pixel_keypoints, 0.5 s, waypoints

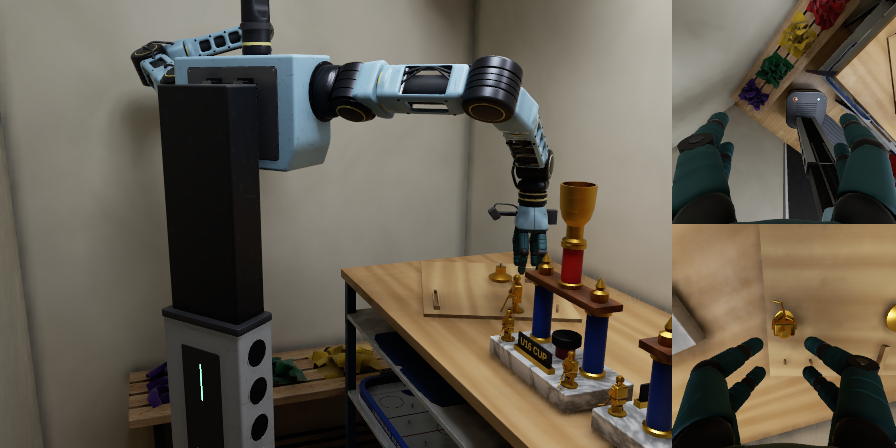R 422 88 1396, 1 97 23, 12 -23 97, 42, tips 18 -29 131, 19 29 131, -19 29 131, -19 -29 131. L -201 -305 1763, 1 97 23, 85 12 -52, 112, tips 19 66 131, 19 -66 131, -19 -66 131, -19 66 131. Base. Camera 534, -1 -97 -23

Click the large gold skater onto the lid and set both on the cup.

R691508508691594506685579510i500501500m500500500r500499500 L426269500446336500409334500 B500500501
